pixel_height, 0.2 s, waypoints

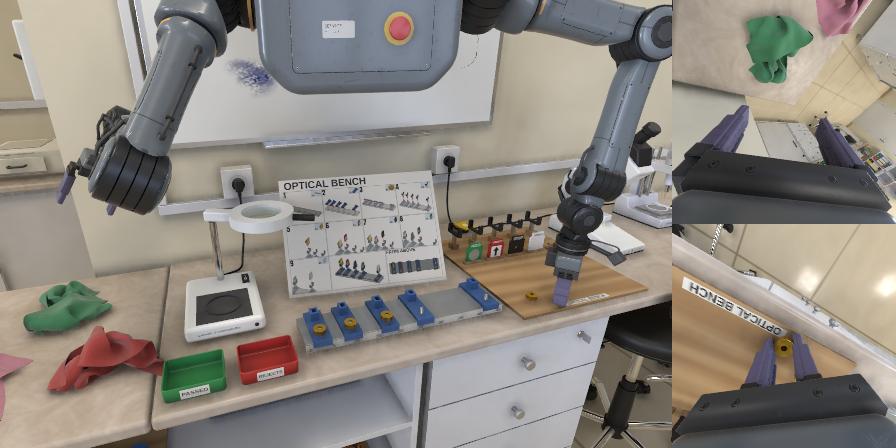R 525 537 818, 0 100 0, -53 0 -85, 26. L -583 306 883, -56 82 -8, -65 -50 -58, 94. Base. Camera 562, -1 39 92, 100 2 0

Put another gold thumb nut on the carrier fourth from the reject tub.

R560295026500500500474 B500500500
